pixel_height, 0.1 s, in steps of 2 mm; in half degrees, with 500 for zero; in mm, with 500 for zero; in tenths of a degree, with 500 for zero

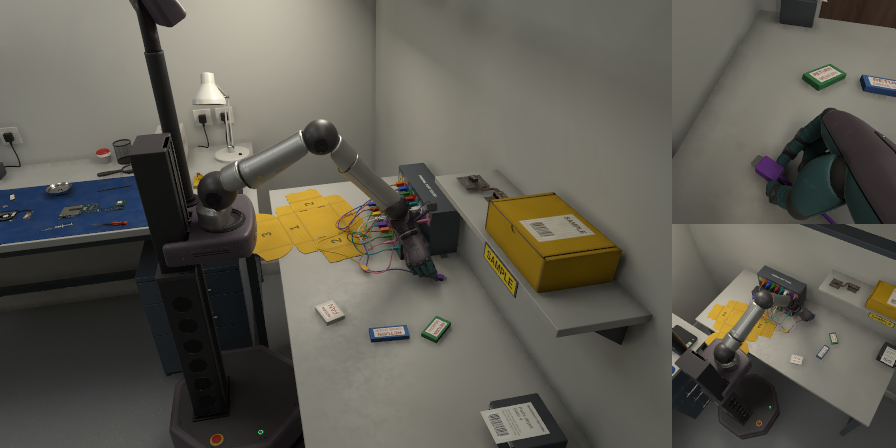R 270 952 1220, 49 87 -6, -6 -4 -100, 8, tips 15 30 124, 15 63 125, 7 44 69, -10 42 61, -22 40 56. Base. Camera 1819, -2 53 85, 100 4 0

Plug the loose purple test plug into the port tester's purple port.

R436273433500485500492t501503499i501497499m500500500r500500500l500500500 B500500500
